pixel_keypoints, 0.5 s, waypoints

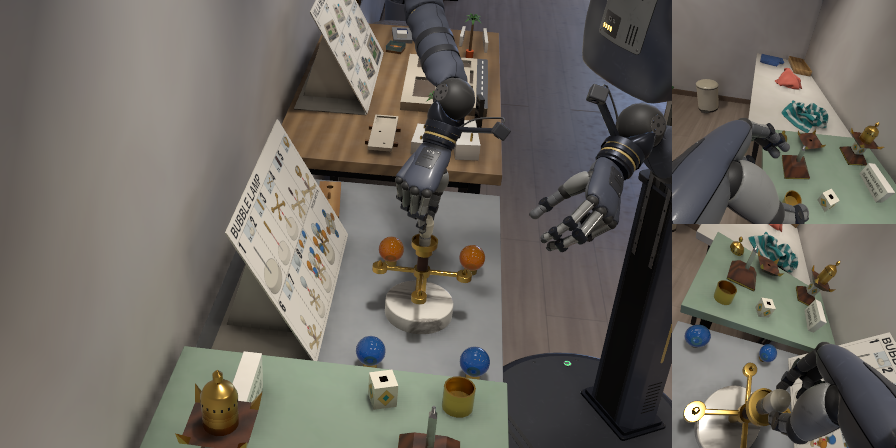R 160 -4 1589, -2 84 54, -54 45 -71, 11, tips 13 27 125, 17 63 126, 6 44 69, -10 41 62, -22 40 55. L 310 2 1323, -79 55 27, -6 -51 86, 64, tips 15 -7 125, 24 -86 125, 6 -86 125, -10 -40 66, -21 -39 60. Camera 1864, 2 -84 -54

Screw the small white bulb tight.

R593407500593488501584502498t498496500i503504500m500500499r500500500l500500500 L777432500700481498714522501t500500500i500500500m500500500r500500500l500500500
